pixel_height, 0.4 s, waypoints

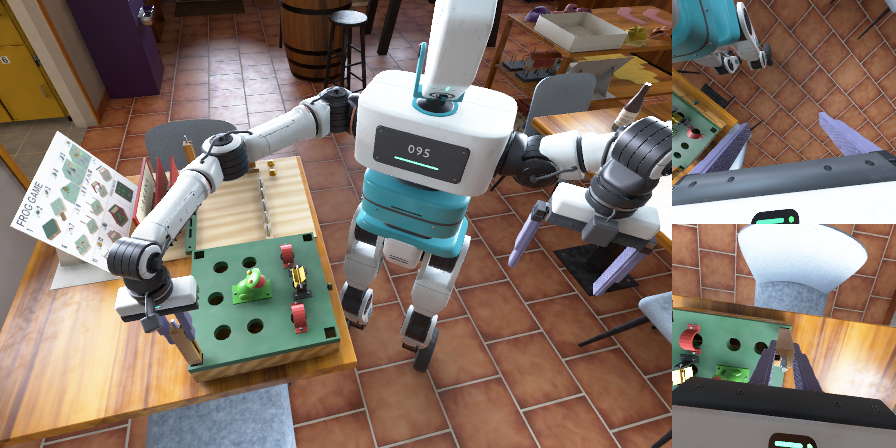R -307 733 365, 0 100 0, -97 0 -23, 28. L 395 521 384, 0 100 0, 91 0 -42, 128. Base. Camera 939, 2 73 69, 100 -2 0

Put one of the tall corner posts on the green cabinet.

R181334204500500500472 L555271419 B500500500
